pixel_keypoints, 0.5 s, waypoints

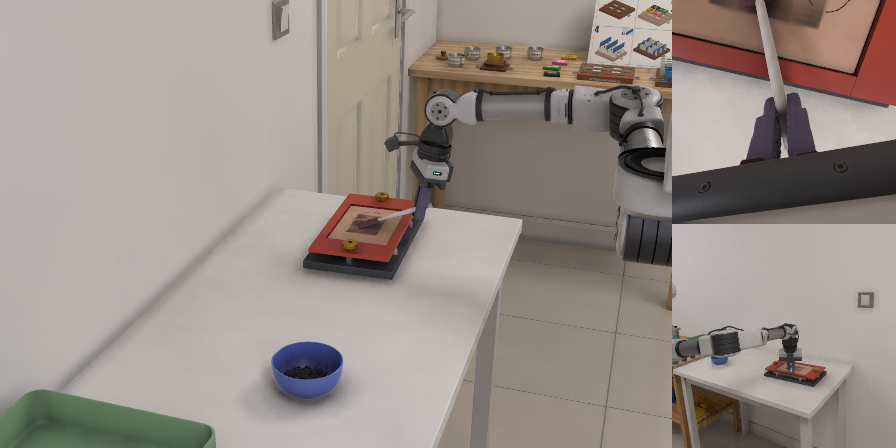R 170 -24 1915, -18 91 37, -15 -40 90, 8. Base. Camera 825, 0 -91 -41

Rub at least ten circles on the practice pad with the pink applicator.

R595389519585472521583467517 B500500500
